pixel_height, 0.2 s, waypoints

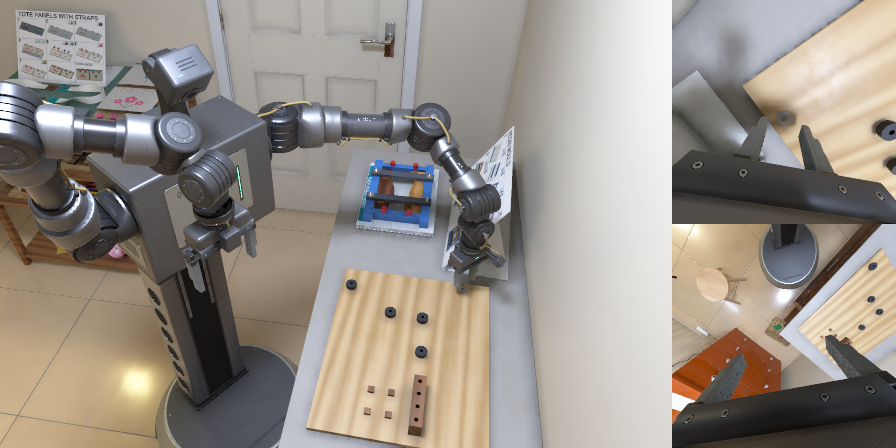R -214 787 747, 0 100 0, 70 0 71, 110. L 347 1223 1105, 0 100 0, -83 0 -55, 44. Base. Camera 1282, -1 67 74, 100 1 0

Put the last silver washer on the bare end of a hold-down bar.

R225266494 L464278059500500500500 B500500500
